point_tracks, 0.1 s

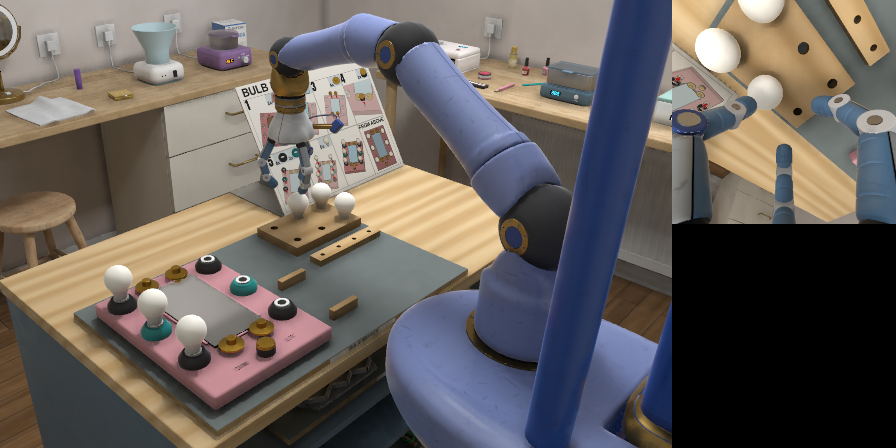R -88 -87 1405, 0 89 45, -47 40 -79, 59, tips 0 -37 147, 32 19 147, -32 19 146. Base. Camera 696, 1 -89 -46
0: (290.0, 123.2, 1.351)
1: (301.7, 173.3, 1.436)
2: (281.5, 186.8, 1.374)
3: (0.000, -0.037, 0.147)
4: (0.032, 0.019, 0.147)
5: (-0.032, 0.019, 0.146)
base: (0.000, 0.000, 0.000)

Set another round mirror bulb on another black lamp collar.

0: (293.4, 129.5, 1.375)
1: (301.5, 177.5, 1.464)
2: (287.5, 192.4, 1.398)
3: (0.000, -0.037, 0.146)
4: (0.032, 0.018, 0.147)
5: (-0.033, 0.019, 0.146)
